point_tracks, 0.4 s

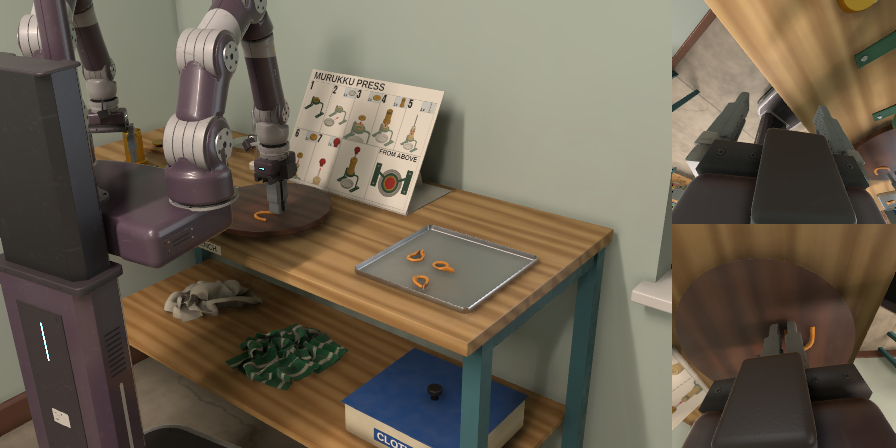R -132 -40 1807, 4 91 41, -55 36 -75, 12. L -559 -165 1978, 3 91 41, 100 -5 4, 94. Base. Camera 1543, -3 -91 -41
0: (273.8, 155.7, 1.757)
1: (281.5, 203.1, 1.819)
2: (273.1, 207.8, 1.795)
10: (104.5, 110.5, 1.929)
11: (134.6, 156.0, 1.980)
12: (88.6, 158.2, 1.976)
base: (0.000, 0.000, 0.000)

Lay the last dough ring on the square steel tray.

0: (269.3, 157.3, 1.737)
1: (284.6, 201.1, 1.819)
2: (260.9, 214.3, 1.754)
10: (104.4, 110.6, 1.929)
11: (134.5, 156.1, 1.980)
12: (88.6, 158.2, 1.976)
